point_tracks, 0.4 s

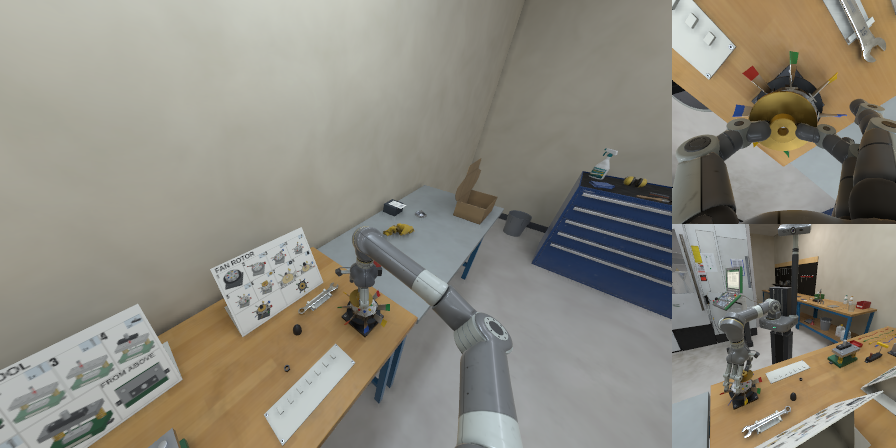R 99 286 894, -1 84 54, -1 -54 84, 28, tips 0 -28 158, 30 94 176, 0 24 160, -30 96 176. Base. Camera 870, 0 -84 -54
0: (362.4, 273.8, 0.829)
1: (360.8, 301.1, 0.874)
2: (359.6, 291.1, 0.915)
3: (0.000, -0.028, 0.158)
4: (0.030, 0.094, 0.176)
5: (0.000, 0.024, 0.160)
6: (-0.030, 0.096, 0.176)
base: (0.000, 0.000, 0.000)

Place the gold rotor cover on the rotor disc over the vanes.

0: (365.6, 275.2, 0.849)
1: (363.8, 300.1, 0.900)
2: (362.9, 293.3, 0.929)
3: (0.000, -0.016, 0.152)
4: (0.030, 0.095, 0.176)
5: (0.000, 0.005, 0.151)
